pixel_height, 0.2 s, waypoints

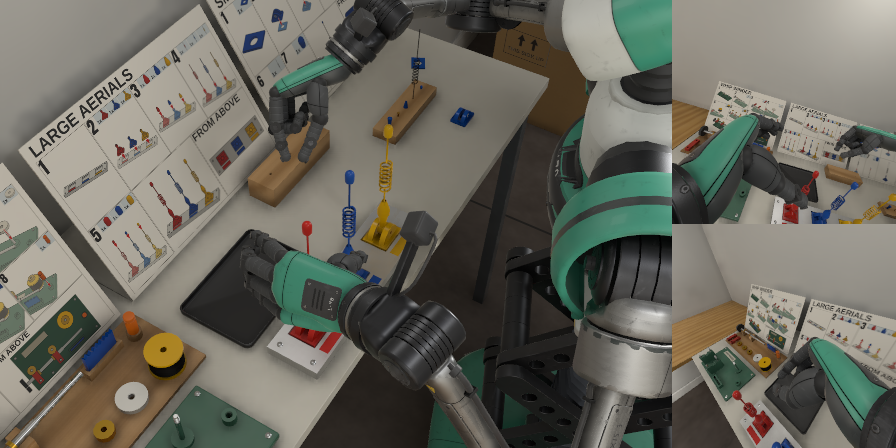R -59 775 800, -8 76 -65, -99 0 12, 2, tips 15 34 125, 16 58 126, 6 44 71, -10 41 62, -22 40 57. L -33 710 575, -4 57 82, 98 17 -6, 96, tips 15 12 123, 21 -106 124, 4 -106 125, -13 -107 122, -28 -104 102. Base. Camera 1081, 0 76 65, 100 0 0

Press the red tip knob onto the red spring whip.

R305094286500500500530t500481500i499522499m500500502r500499503l500499502 L307249371500500500500 B500500500
